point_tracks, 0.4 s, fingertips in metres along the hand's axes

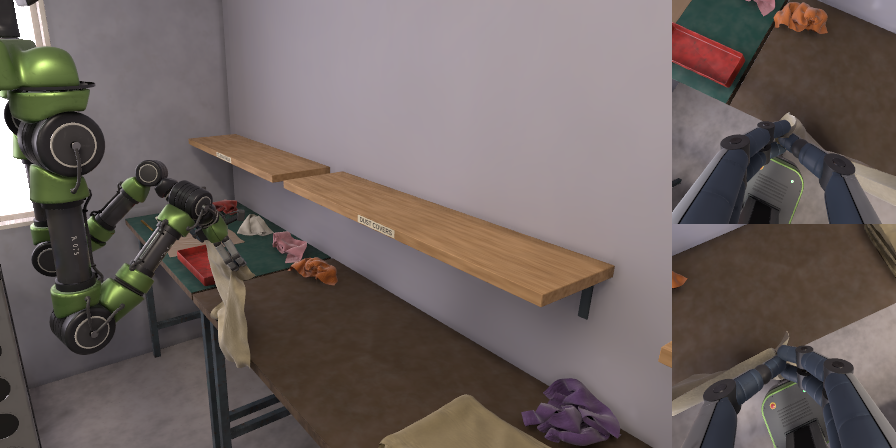R -252 103 1356, 44 81 40, 24 32 -92, 0, tips 0 -6 142, 12 2 144, -12 2 145. L -389 35 1548, 27 72 64, 81 20 -56, 0, tips 0 3 144, 12 -2 147, -12 -3 146. Base. Camera 1607, 0 -94 -33
0: (212.9, 225.4, 1.308)
1: (237.2, 261.3, 1.365)
2: (237.7, 264.3, 1.347)
3 thumb: (0.000, -0.006, 0.142)
4 index: (0.012, 0.002, 0.144)
5 middle: (-0.012, 0.002, 0.145)
10: (184.7, 204.5, 1.471)
11: (205.4, 235.4, 1.543)
12: (200.8, 234.0, 1.554)
13 thumb: (0.000, 0.003, 0.144)
14 index: (0.012, -0.002, 0.147)
15 middle: (-0.012, -0.003, 0.146)
base: (0.000, 0.000, 0.000)

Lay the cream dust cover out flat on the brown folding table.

0: (209.5, 254.6, 1.324)
1: (232.4, 289.5, 1.381)
2: (232.9, 292.9, 1.362)
3 thumb: (0.000, 0.008, 0.134)
4 index: (0.012, -0.009, 0.138)
5 middle: (-0.012, -0.012, 0.137)
10: (182.4, 230.3, 1.490)
11: (201.9, 260.7, 1.559)
12: (197.5, 259.1, 1.570)
13 thumb: (0.000, -0.020, 0.131)
14 index: (0.012, 0.018, 0.136)
15 middle: (-0.012, 0.014, 0.137)
